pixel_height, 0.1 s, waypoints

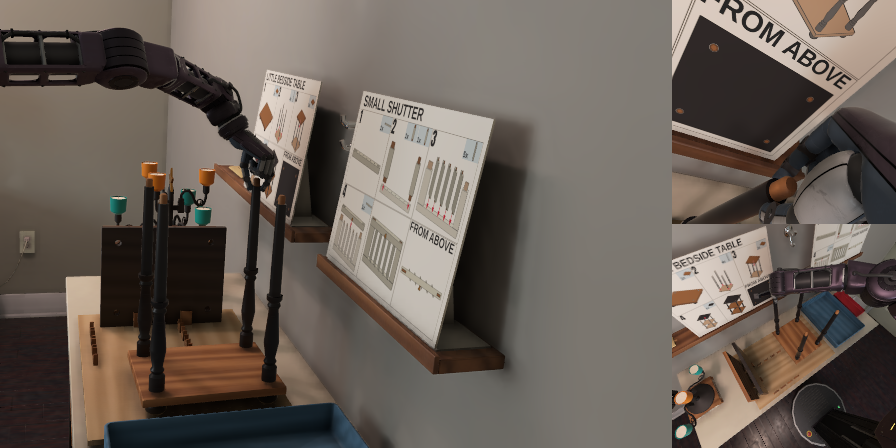R -139 290 1521, 0 100 0, 100 0 -10, 6, tips 11 26 104, 13 52 105, 5 37 56, -8 34 50, -17 33 45. Base. Camera 707, 2 23 97, 100 -9 0

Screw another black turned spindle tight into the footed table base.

R256185416499523500494t501502499i501499500m500500501r500500499l501500501 B500500500
